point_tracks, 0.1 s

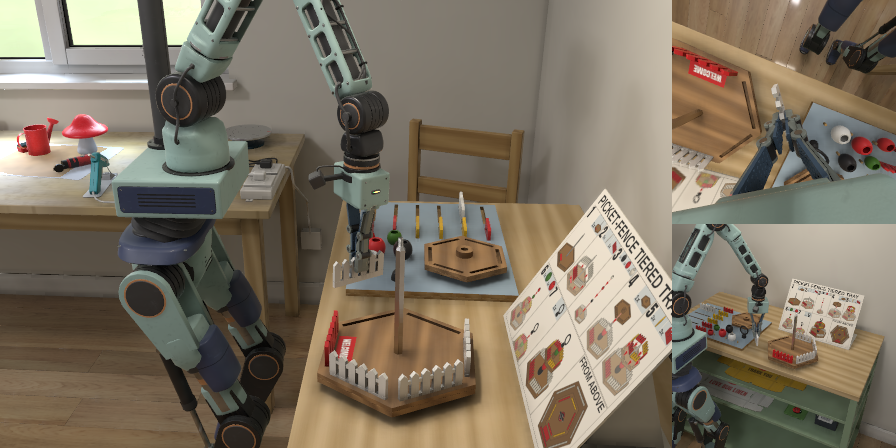R 42 67 1279, -1 91 41, -51 -36 78, 6. Base. Camera 701, -2 -91 -41
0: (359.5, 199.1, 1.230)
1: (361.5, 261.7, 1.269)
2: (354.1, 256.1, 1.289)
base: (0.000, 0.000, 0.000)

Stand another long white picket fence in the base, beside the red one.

0: (366.0, 210.9, 1.191)
1: (366.5, 274.9, 1.230)
2: (361.5, 270.2, 1.247)
base: (0.000, 0.000, -0.001)
